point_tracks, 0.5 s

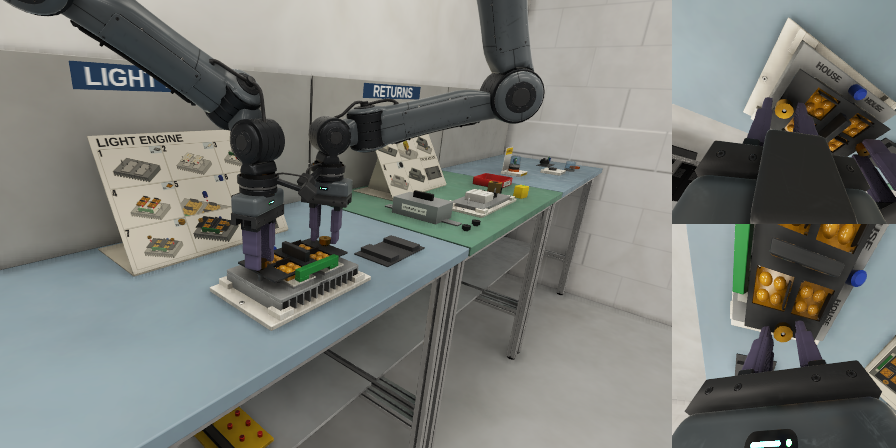R -23 24 836, -5 94 33, -96 -14 23, 33. L -137 61 711, -5 95 32, 36 -28 89, 33. Base. Camera 381, 5 -95 -32
0: (326.6, 178.8, 0.797)
1: (336.1, 236.2, 0.830)
2: (312.0, 232.6, 0.842)
10: (257.6, 192.3, 0.673)
11: (266.4, 251.8, 0.735)
12: (250.5, 262.5, 0.688)
base: (0.000, 0.000, 0.000)

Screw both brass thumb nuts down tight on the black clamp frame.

0: (325.9, 179.0, 0.796)
1: (332.5, 231.9, 0.854)
2: (314.3, 237.5, 0.817)
10: (257.7, 192.3, 0.673)
11: (251.3, 252.1, 0.731)
12: (266.2, 262.1, 0.693)
